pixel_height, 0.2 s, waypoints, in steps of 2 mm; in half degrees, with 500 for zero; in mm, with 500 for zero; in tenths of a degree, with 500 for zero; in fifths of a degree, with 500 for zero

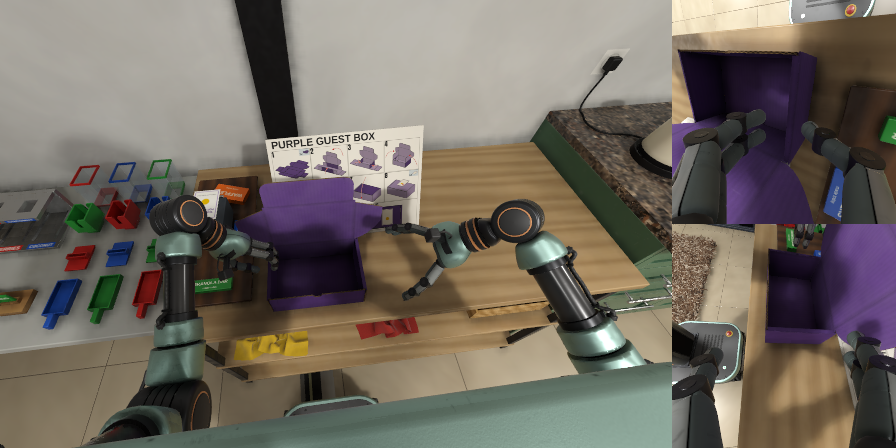R 141 551 300, -68 73 7, -12 -21 97, 126, tips 0 -74 145, 12 73 147, -12 73 147. L -176 617 324, 45 89 5, -88 46 -11, 37, tips 0 27 145, 12 -27 146, -12 -27 147. Base. Head -7 54. Camera 1532, 0 81 59, 100 0 0

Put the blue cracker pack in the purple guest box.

R400260490500500500500t500500500i500501500m500500500 L249267458500486498535t500521500i500479500m500480500 B500500500
